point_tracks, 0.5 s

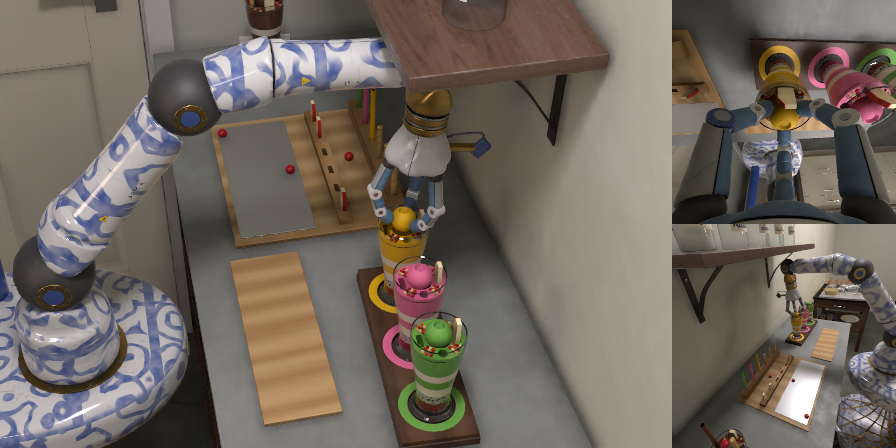R 98 -14 1564, -13 79 60, -32 54 -78, 30, tips 0 -22 147, 20 12 146, -20 12 146. Base. Camera 2053, 0 -74 -67
0: (419.3, 142.9, 1.491)
1: (408.7, 203.7, 1.583)
2: (399.3, 222.4, 1.544)
3: (0.000, -0.022, 0.147)
4: (0.020, 0.012, 0.146)
5: (-0.020, 0.012, 0.146)
base: (0.000, 0.000, 0.000)

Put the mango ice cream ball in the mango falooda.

0: (418.9, 144.3, 1.494)
1: (407.4, 207.7, 1.580)
2: (400.8, 220.8, 1.553)
3: (0.000, -0.018, 0.145)
4: (0.016, 0.009, 0.145)
5: (-0.015, 0.009, 0.144)
